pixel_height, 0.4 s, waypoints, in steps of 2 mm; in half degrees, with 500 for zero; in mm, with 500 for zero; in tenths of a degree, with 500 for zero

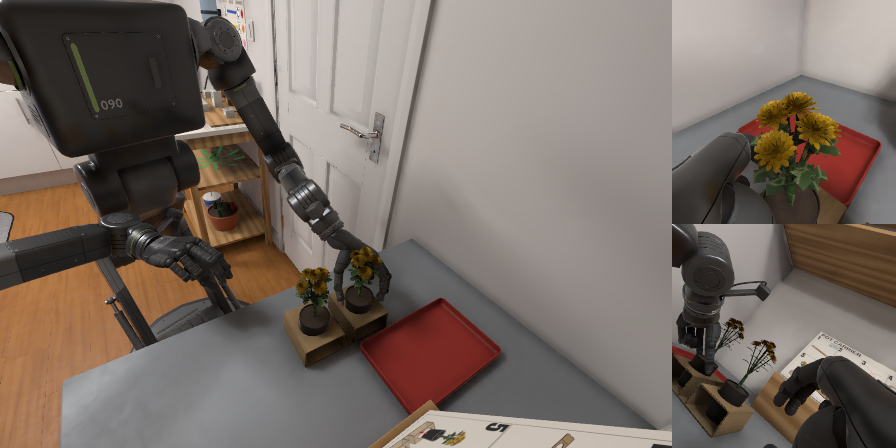R -199 453 427, 70 64 -31, 58 -77 -26, 36, tips 15 21 124, 24 72 125, 6 72 125, -10 41 66, -21 39 60. L 82 488 439, 7 80 -59, -100 6 -3, 67, tips 15 -6 125, 24 -87 125, 6 -88 126, -10 -40 66, -21 -39 59. Base. Camera 1339, 4 58 81, 100 -6 0

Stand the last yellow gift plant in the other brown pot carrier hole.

R217279443500500500499t500500500i500500500m500499499l500500500 L359260452500500500501t500501500i500500500m500500500r500500500l500500500 B500500500
